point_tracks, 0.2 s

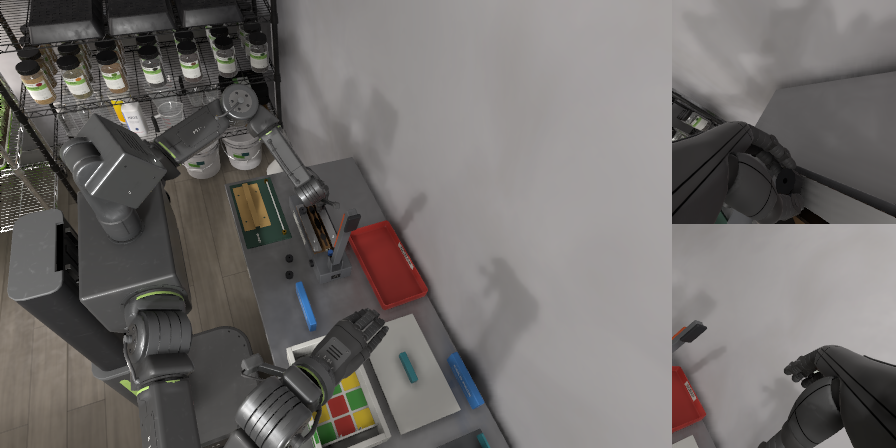R 23 184 658, 27 22 94, 60 -80 2, 81, tips 13 -10 103, 18 89 104, 3 90 105, -11 90 102, -24 88 86. L -48 -59 1341, -6 59 80, -23 77 -59, 23, tips 11 -22 104, 21 -57 105, 4 -59 105, -9 -34 47, -18 -35 43. Base. Camera 1978, 7 -59 -80
0: (327.9, 341.1, 0.546)
1: (330.4, 362.9, 0.657)
2: (368.4, 312.6, 0.659)
3: (0.013, -0.010, 0.103)
4: (0.018, 0.089, 0.104)
5: (0.003, 0.090, 0.105)
6: (-0.011, 0.090, 0.102)
7: (-0.024, 0.088, 0.086)
10: (321.5, 179.8, 1.245)
11: (318.5, 209.7, 1.328)
12: (321.8, 199.9, 1.354)
13: (0.011, -0.022, 0.104)
14: (0.021, -0.057, 0.105)
15: (0.004, -0.059, 0.105)
16: (-0.009, -0.034, 0.047)
17: (-0.018, -0.035, 0.043)
base: (0.000, 0.000, 0.000)

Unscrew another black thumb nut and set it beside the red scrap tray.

0: (327.7, 341.2, 0.546)
1: (330.3, 363.1, 0.657)
2: (368.2, 312.8, 0.659)
10: (321.6, 179.9, 1.244)
11: (313.7, 208.8, 1.328)
12: (325.8, 201.2, 1.351)
13: (0.012, -0.017, 0.104)
14: (0.020, -0.061, 0.105)
15: (0.004, -0.062, 0.105)
16: (-0.009, -0.033, 0.052)
17: (-0.018, -0.034, 0.047)
